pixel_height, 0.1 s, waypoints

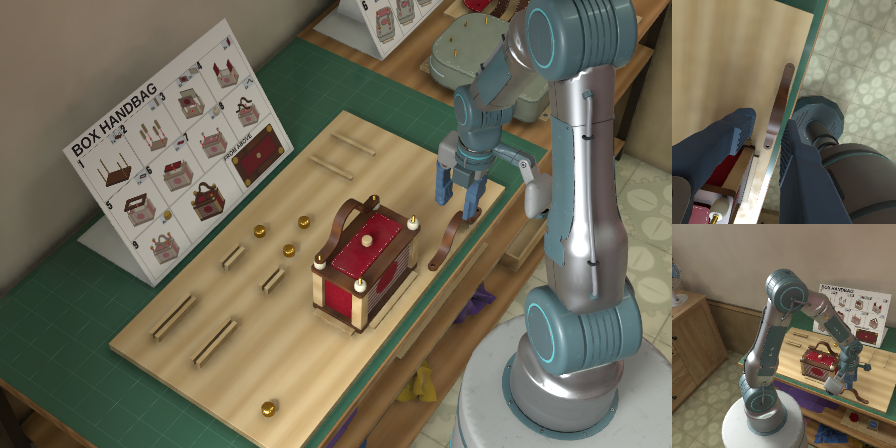R 230 1292 1129, 0 100 1, 81 0 -58, 36. Camera 1404, 0 76 65, 100 0 0

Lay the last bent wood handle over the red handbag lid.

R463216090500500500500
